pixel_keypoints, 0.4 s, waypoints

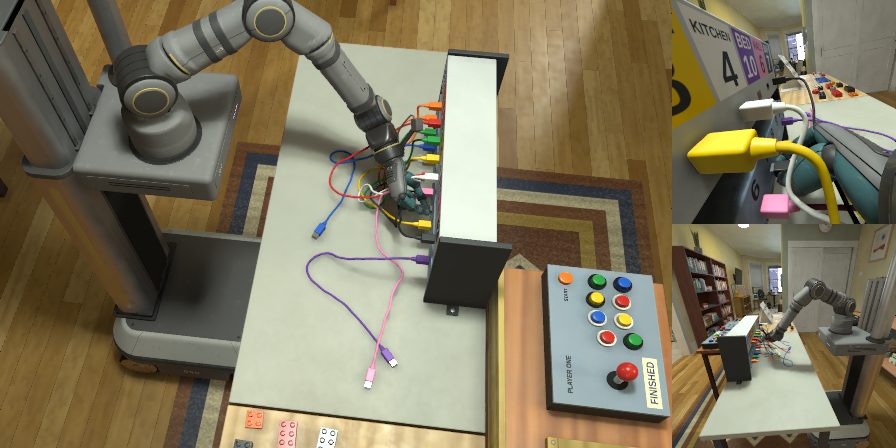R 186 -38 1392, 76 54 35, -37 81 -45, 0, tips 3 35 101, 13 53 106, 6 38 52. Base. Camera 1262, 0 -52 -86

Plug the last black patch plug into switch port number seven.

R543425501588468501585480501t511513496i504476490m500500502 B500500500
